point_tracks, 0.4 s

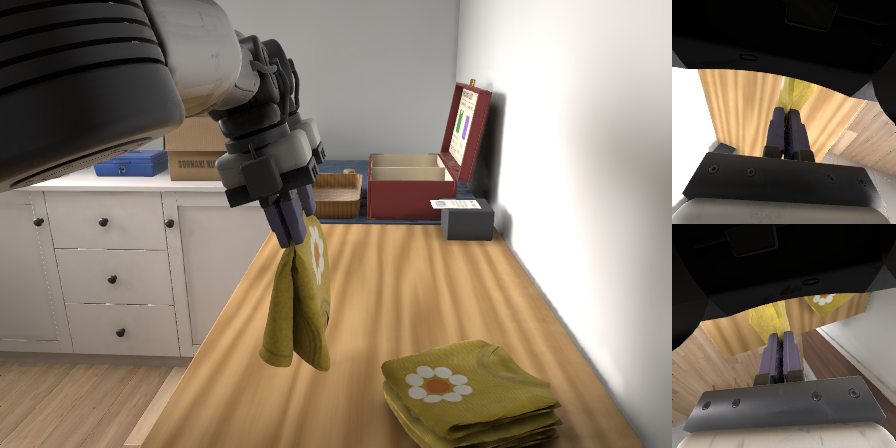R -50 8 588, 31 91 28, 95 -27 -15, 5. L -44 -24 689, 31 91 28, -95 27 16, 5. Base. Camera 427, -1 -95 -31
0: (253.1, 128.0, 0.555)
1: (280.2, 233.3, 0.590)
2: (300.7, 227.4, 0.586)
10: (270.8, 116.7, 0.656)
11: (292.9, 207.3, 0.691)
12: (310.9, 201.9, 0.687)
base: (0.000, 0.000, 0.000)

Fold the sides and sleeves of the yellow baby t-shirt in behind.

0: (271.3, 121.0, 0.542)
1: (304.1, 227.3, 0.577)
2: (321.0, 221.4, 0.575)
10: (280.4, 111.3, 0.643)
11: (308.1, 202.0, 0.679)
12: (322.5, 196.8, 0.677)
